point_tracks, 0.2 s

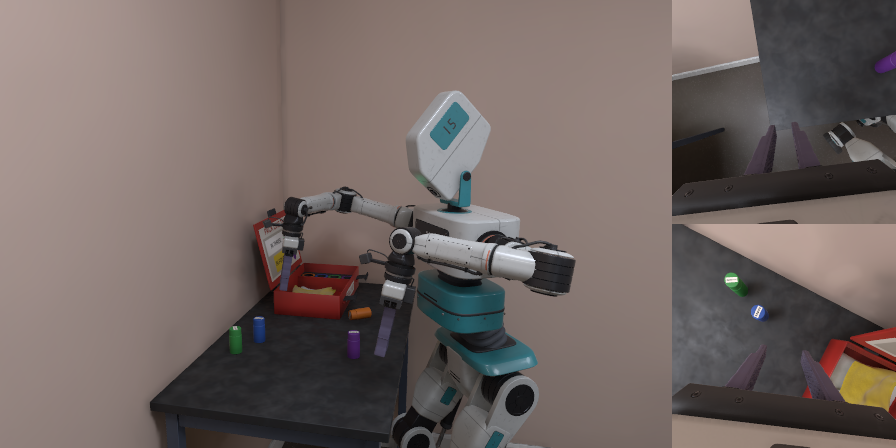R -174 197 1620, -17 97 17, -9 -19 98, 64. L 106 288 1134, -20 97 14, 22 -10 97, 29. Base. Camera 669, 0 -98 -19
0: (288.3, 247.5, 1.599)
1: (282.7, 286.3, 1.579)
2: (282.9, 278.4, 1.661)
10: (391.9, 297.9, 1.117)
11: (381.9, 343.2, 1.157)
12: (379.2, 350.4, 1.110)
base: (0.000, 0.000, 0.000)

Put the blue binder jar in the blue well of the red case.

0: (274.7, 253.3, 1.552)
1: (268.7, 293.3, 1.531)
2: (269.0, 285.1, 1.613)
10: (391.8, 298.0, 1.116)
11: (381.8, 343.3, 1.157)
12: (379.1, 350.5, 1.110)
